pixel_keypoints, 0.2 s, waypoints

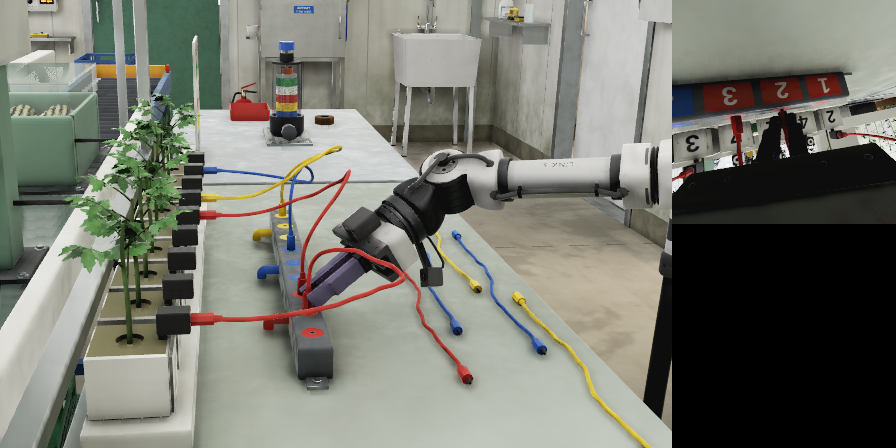R -25 84 1002, -76 62 -22, 46 26 -85, 11. Base. Camera 432, 2 -96 -29

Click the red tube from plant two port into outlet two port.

R549528502474621500481629509
